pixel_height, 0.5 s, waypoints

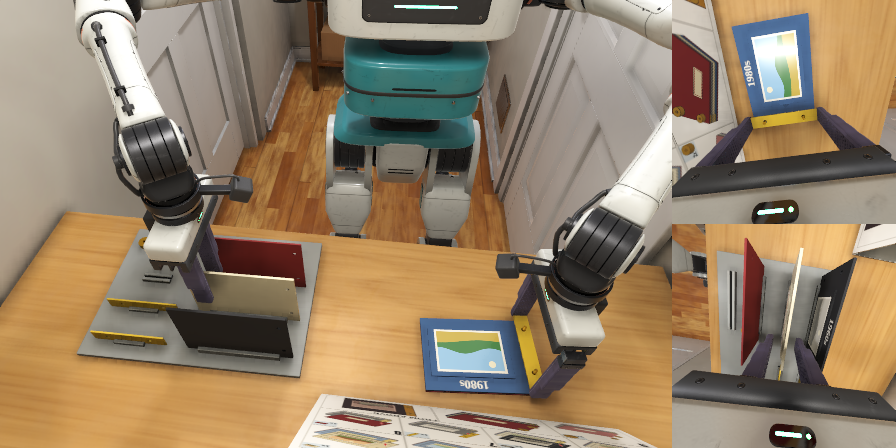R -204 585 389, 0 100 0, -11 0 -99, 40. L 282 655 309, 0 100 0, 4 0 100, 119. Base. Camera 686, -1 76 65, 100 2 0

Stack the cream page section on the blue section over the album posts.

R208280102500500500460 L527350024500500500491 B500500500
